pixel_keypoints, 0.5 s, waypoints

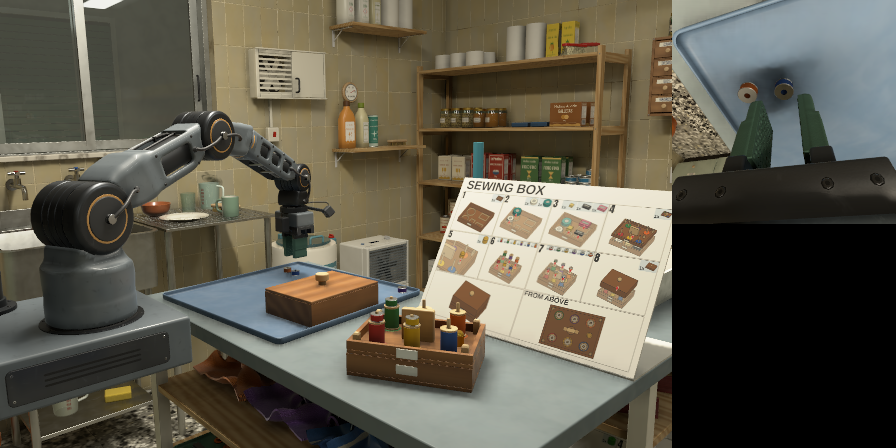R -103 70 1475, 3 99 16, 65 11 -75, 26. Base. Camera 381, -2 -99 -17

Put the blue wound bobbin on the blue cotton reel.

R457498505 B500500500
